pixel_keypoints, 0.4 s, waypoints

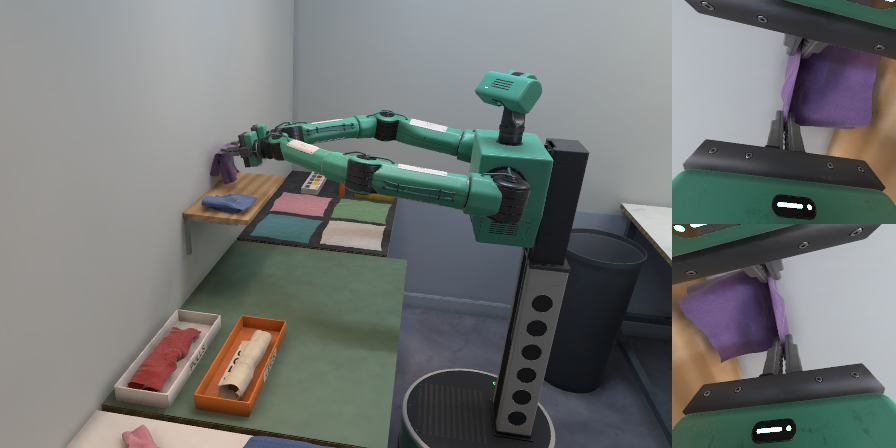R -359 -282 1938, -99 13 11, -16 -93 -34, 5. L -377 -247 1854, -94 3 33, 16 92 36, 3. Base. Camera 1754, 5 -92 -39

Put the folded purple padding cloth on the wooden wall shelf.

R428379505398394506395380504 L418396503387405503385391501 B500501500
